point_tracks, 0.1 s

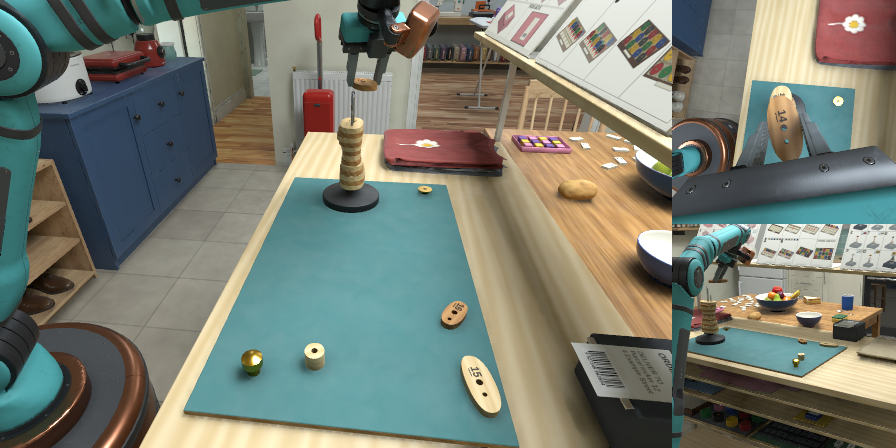R 55 -283 780, -10 51 85, 98 -11 18, 43. Camera 461, 0 -86 -52
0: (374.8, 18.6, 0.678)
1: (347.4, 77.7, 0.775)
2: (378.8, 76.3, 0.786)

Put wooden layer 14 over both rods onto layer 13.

0: (358.7, 18.5, 0.702)
1: (344.0, 73.2, 0.809)
2: (370.5, 73.4, 0.807)
